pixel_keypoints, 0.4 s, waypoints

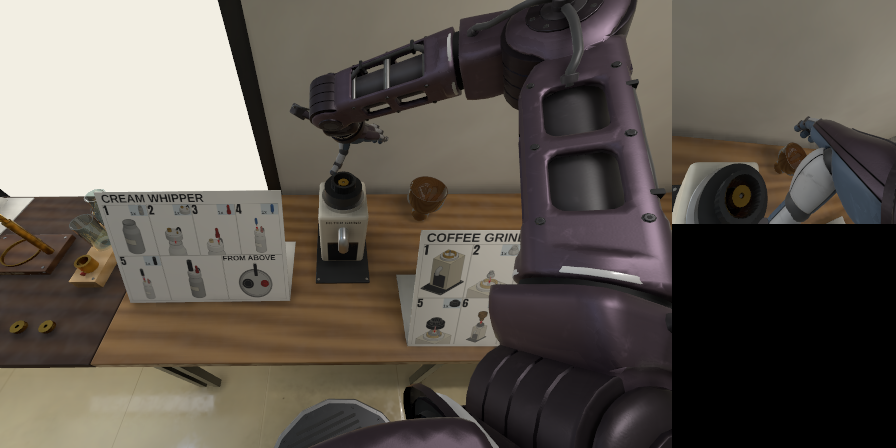R 37 -144 601, -2 58 81, 60 -64 48, 81, tips 13 -32 89, 18 110 90, 3 110 91, -11 111 88, -26 105 70. Base. Head -22 51. Camera 703, 0 -63 -78

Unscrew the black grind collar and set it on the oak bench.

R509333513493428501519391509t500500500i500500500m500500500r500501499l500500499 B500500500
